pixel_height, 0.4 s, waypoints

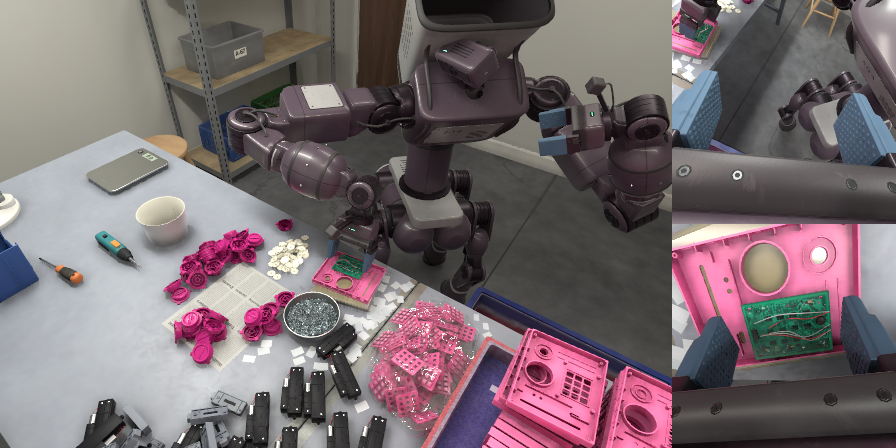R 28 744 737, -20 93 -31, -88 -3 47, 85. L 445 448 816, -87 37 34, 33 -9 94, 94. Camera 806, 0 65 76, 100 1 0

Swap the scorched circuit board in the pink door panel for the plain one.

R346243135500500500509 L544132358
